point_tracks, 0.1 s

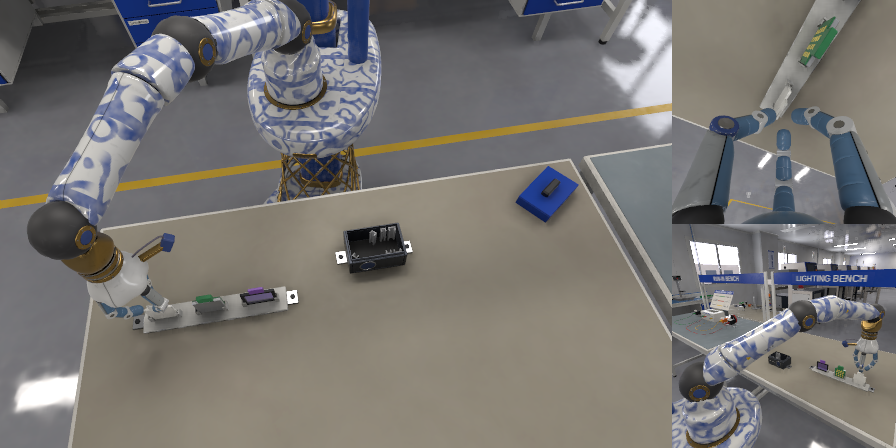R -333 138 753, 4 52 85, 16 84 -52, 21, tips 0 -19 147, 16 9 146, -16 9 146. Base. Camera 1663, -4 -51 -86
0: (112.9, 273.0, 0.650)
1: (146.9, 290.7, 0.763)
2: (145.3, 312.6, 0.742)
3: (0.000, -0.019, 0.147)
4: (0.016, 0.009, 0.146)
5: (-0.016, 0.009, 0.146)
base: (0.000, 0.000, 0.000)

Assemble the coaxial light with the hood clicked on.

0: (119.9, 276.2, 0.665)
1: (152.3, 292.9, 0.778)
2: (150.7, 315.0, 0.756)
3: (0.000, -0.019, 0.146)
4: (0.017, 0.010, 0.147)
5: (-0.017, 0.009, 0.147)
